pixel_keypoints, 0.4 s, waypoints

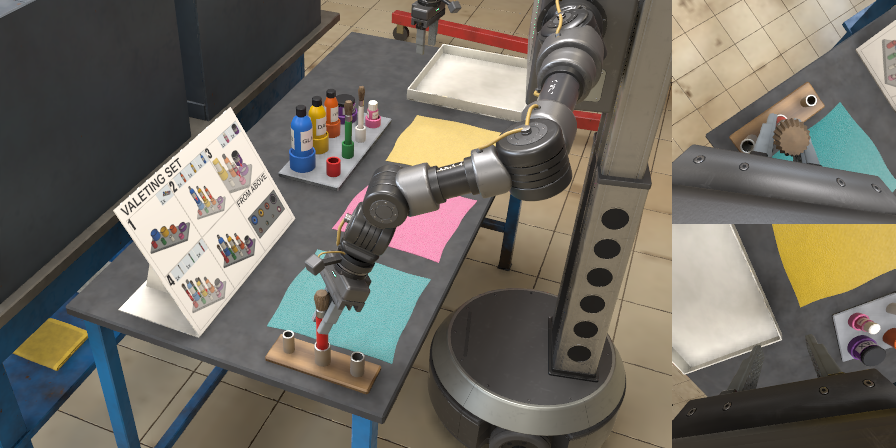R 247 -489 2165, 0 80 60, -53 51 -68, 59. L -25 175 1420, -40 80 44, -33 -57 75, 21. Base. Camera 1110, 0 -80 -60

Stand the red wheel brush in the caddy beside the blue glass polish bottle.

R592169500 L512513490482583489488603491 B500500500
